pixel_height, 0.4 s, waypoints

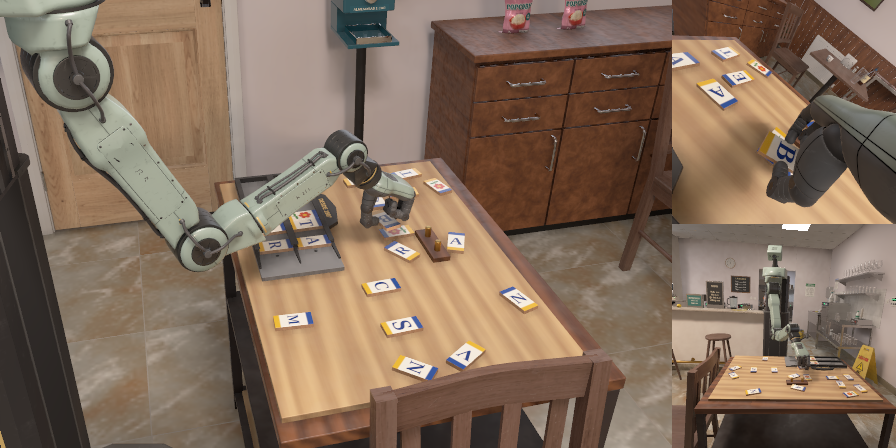R 123 883 1448, -2 100 8, 88 -2 47, 19, tips 23 30 129, 23 81 130, 8 54 76, -14 51 68. Base. Camera 944, 1 52 85, 100 -1 0

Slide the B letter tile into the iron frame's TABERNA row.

R361233061500440501484t500505498i501493498m500500500r500499500 B500500500
